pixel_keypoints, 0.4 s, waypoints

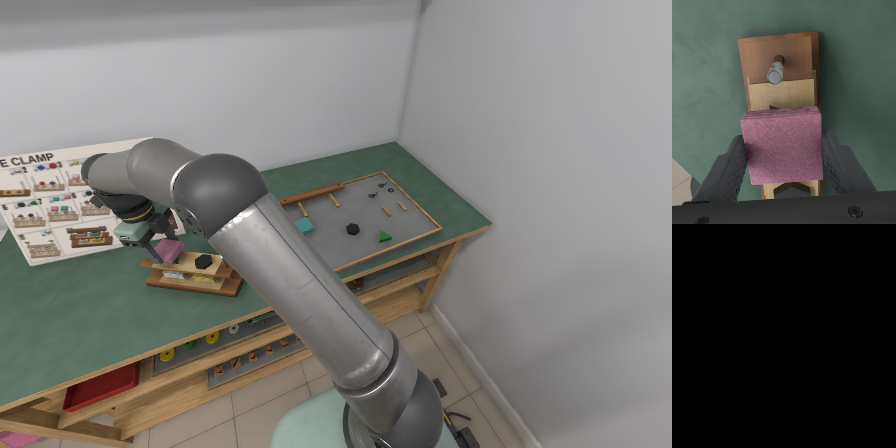R -427 62 653, 0 70 72, 14 -71 69, 57. Base. Camera 1393, 0 -70 -71

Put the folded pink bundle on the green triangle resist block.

R308492525324558527340525517 B500500500
